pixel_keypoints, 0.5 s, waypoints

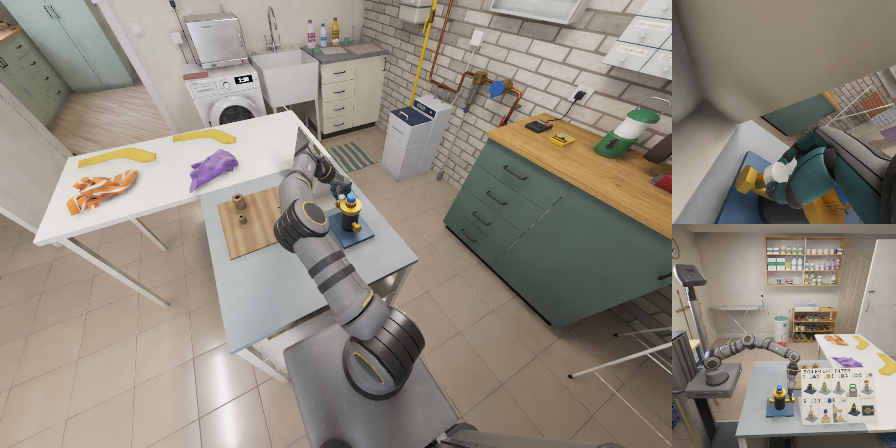R 22 -100 845, 2 66 75, 99 -13 10, 11, tips 11 22 104, 13 55 105, 6 37 53. Base. Head -26 50. Camera 694, 0 -64 -77

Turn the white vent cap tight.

R505417500501462491509454508t500497500i500502500m500500500 B500500500 E500500
